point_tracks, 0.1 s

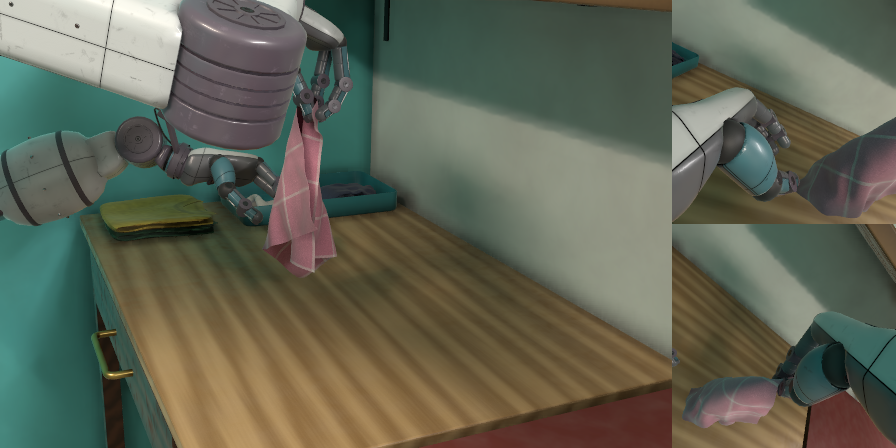R -33 -168 1225, 5 99 14, 92 -10 38, 0, tips 18 53 153, 31 61 154, 6 65 154. L -114 -23 1409, 57 70 -43, -73 21 -65, 37, tips 22 -29 153, 30 -87 154, 6 -86 155. Base. Camera 543, 1 -95 -30
0: (307.5, 24.2, 1.208)
1: (305.7, 108.5, 1.221)
2: (318.4, 107.8, 1.229)
3: (0.018, 0.053, 0.153)
4: (0.031, 0.061, 0.154)
5: (0.006, 0.065, 0.154)
10: (229.9, 161.6, 1.461)
11: (253.6, 212.7, 1.391)
12: (280.1, 206.0, 1.428)
13: (0.022, -0.029, 0.153)
14: (0.030, -0.087, 0.154)
15: (0.006, -0.086, 0.155)
base: (0.000, 0.000, 0.000)

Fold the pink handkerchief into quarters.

0: (307.5, 24.2, 1.208)
1: (305.6, 108.5, 1.221)
2: (318.5, 107.8, 1.229)
3: (0.026, 0.089, 0.135)
4: (0.028, 0.036, 0.142)
5: (0.007, 0.053, 0.148)
10: (229.9, 161.6, 1.461)
11: (253.5, 212.7, 1.391)
12: (280.1, 206.1, 1.428)
